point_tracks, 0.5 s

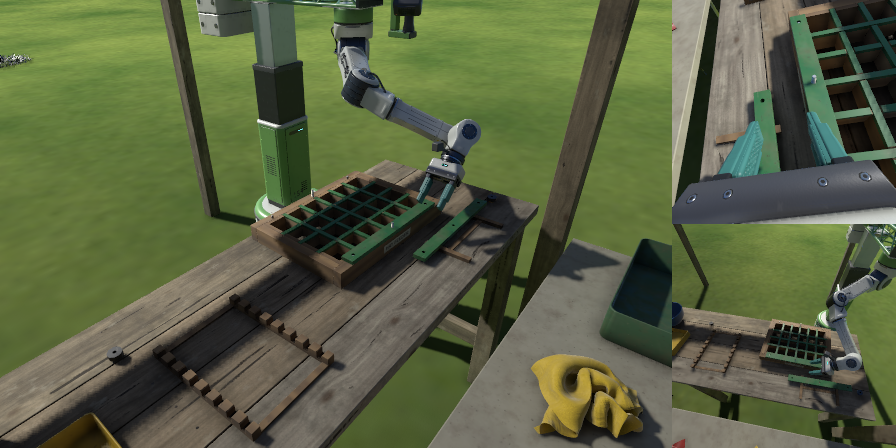R 271 -64 1272, -46 88 -10, -76 -33 57, 56. Base. Camera 748, -2 -85 -53
0: (448.1, 164.4, 1.284)
1: (441.7, 204.8, 1.251)
2: (418.4, 196.8, 1.293)
base: (0.000, 0.000, 0.000)

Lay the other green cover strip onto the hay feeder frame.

0: (469.8, 174.4, 1.328)
1: (464.9, 214.3, 1.297)
2: (441.6, 206.4, 1.339)
